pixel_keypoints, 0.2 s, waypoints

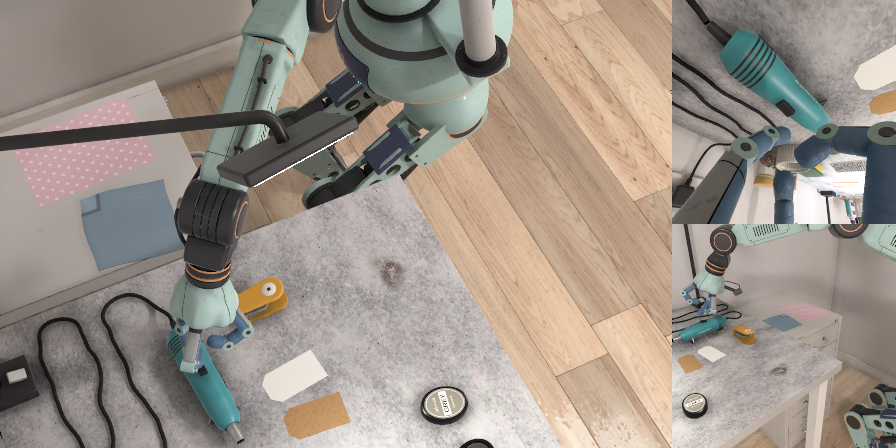R -193 191 1491, -15 82 55, 77 45 -45, 10, tips 0 0 146, 17 9 108, -16 10 108. Camera 1453, -1 -53 -85

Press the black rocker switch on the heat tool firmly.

R372606507357696507374715506i500500500m500500500
